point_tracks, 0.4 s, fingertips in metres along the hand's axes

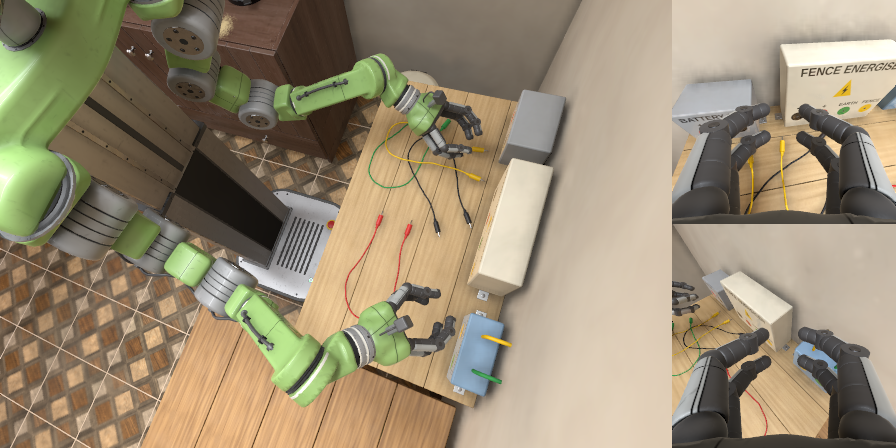R 169 149 667, 84 -21 50, 41 85 -33, 31, tips 18 -24 147, 18 24 146, -18 24 146, -18 -24 146. L 292 -183 872, 84 52 15, -50 85 -14, 31, tips 18 24 147, 18 -24 147, -18 -24 147, -18 23 147. Base. Camera 1847, -20 -28 -94
0: (378.5, 335.1, 0.607)
1: (426.5, 296.5, 0.675)
2: (441.3, 324.4, 0.658)
3 thumb: (0.018, -0.024, 0.147)
4 index: (0.018, 0.024, 0.146)
5 middle: (-0.018, 0.024, 0.146)
6 ring: (-0.018, -0.024, 0.146)
10: (422.5, 110.5, 0.853)
11: (460.6, 150.4, 0.868)
12: (471.1, 131.5, 0.875)
13 thumb: (0.018, 0.024, 0.147)
14 index: (0.018, -0.024, 0.147)
15 middle: (-0.018, -0.024, 0.147)
16 ring: (-0.018, 0.023, 0.147)
base: (0.000, 0.000, 0.000)

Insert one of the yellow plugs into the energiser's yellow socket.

0: (379.9, 335.1, 0.638)
1: (425.6, 298.1, 0.707)
2: (439.9, 325.1, 0.689)
10: (422.5, 118.2, 0.884)
11: (459.3, 156.6, 0.899)
12: (469.4, 138.3, 0.906)
16 ring: (-0.018, 0.024, 0.147)
